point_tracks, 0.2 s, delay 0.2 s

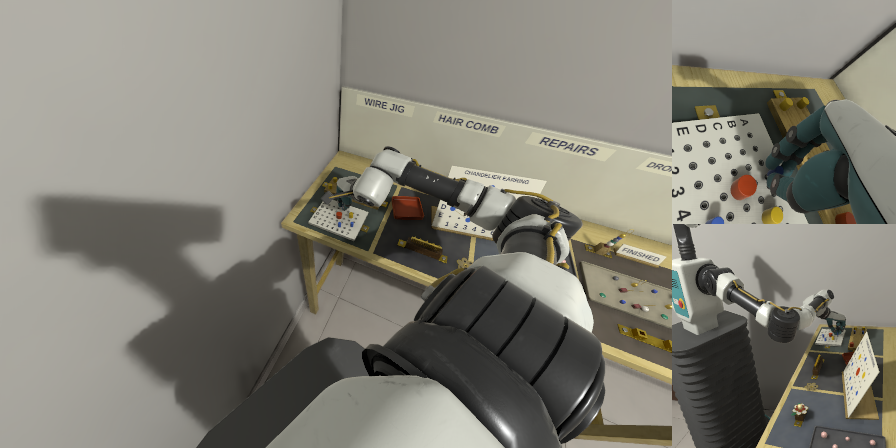R 25 -62 759, -6 53 85, -30 -82 49, 1, tips 15 37 124, 24 53 126, 7 54 125, -10 42 58, -22 41 52. Base. Head -40 49. Camera 1436, 2 -63 -77
0: (346.9, 177.8, 0.657)
1: (343.9, 206.2, 0.754)
2: (341.8, 201.1, 0.764)
3: (0.015, 0.037, 0.124)
4: (0.024, 0.053, 0.126)
5: (0.007, 0.054, 0.125)
6: (-0.010, 0.042, 0.058)
7: (-0.022, 0.041, 0.052)
base: (0.000, 0.000, 0.000)
head: (-0.701, 0.849)

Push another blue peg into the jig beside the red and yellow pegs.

0: (347.0, 179.4, 0.661)
1: (344.0, 207.3, 0.758)
2: (342.0, 202.4, 0.768)
3: (0.016, 0.046, 0.122)
4: (0.023, 0.049, 0.124)
5: (0.006, 0.049, 0.123)
6: (-0.011, 0.042, 0.058)
7: (-0.021, 0.041, 0.052)
